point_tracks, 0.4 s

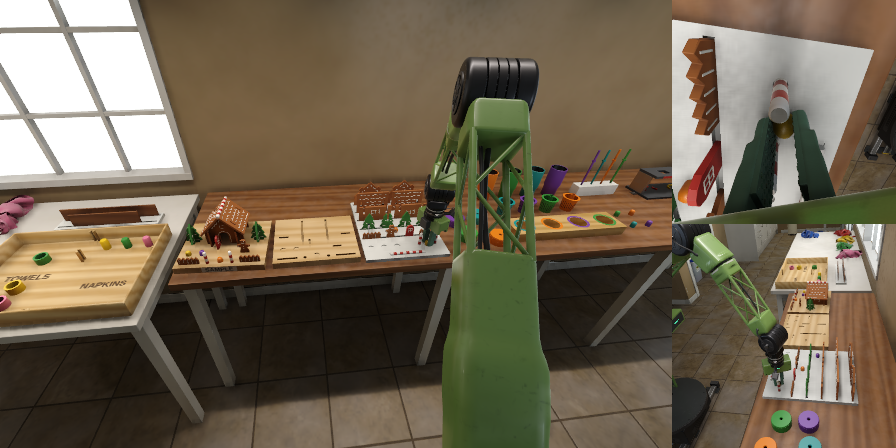R 344 75 1158, 0 80 59, 48 52 -71, 18. Base. Camera 757, 0 -80 -60
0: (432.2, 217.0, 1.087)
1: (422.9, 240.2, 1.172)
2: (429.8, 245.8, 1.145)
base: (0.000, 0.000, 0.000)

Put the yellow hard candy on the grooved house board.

0: (432.9, 213.8, 1.079)
1: (424.2, 237.9, 1.161)
2: (429.7, 242.4, 1.140)
